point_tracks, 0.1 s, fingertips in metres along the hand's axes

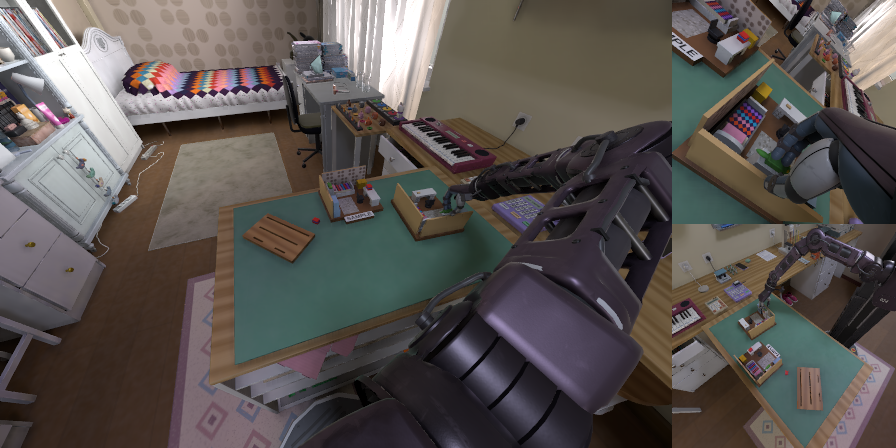R 363 -46 710, 1 70 71, -21 -70 69, 16, tips 12 24 105, 20 52 105, 5 54 105, -9 34 55, -18 33 50. Base. Head -38 46. Camera 603, 0 -70 -72
0: (464.8, 176.4, 0.624)
1: (452.7, 212.3, 0.697)
2: (446.3, 204.9, 0.722)
3 thumb: (0.012, 0.024, 0.105)
4 index: (0.020, 0.052, 0.105)
5 middle: (0.005, 0.054, 0.105)
6 ring: (-0.009, 0.034, 0.055)
7 little: (-0.018, 0.033, 0.050)
base: (0.000, 0.000, 0.000)
head: (-0.665, 0.804)

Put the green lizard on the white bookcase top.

0: (464.3, 177.2, 0.626)
1: (453.2, 214.0, 0.695)
2: (445.6, 205.6, 0.725)
4 index: (0.022, 0.061, 0.107)
5 middle: (0.006, 0.059, 0.107)
6 ring: (-0.009, 0.033, 0.055)
7 little: (-0.017, 0.033, 0.049)
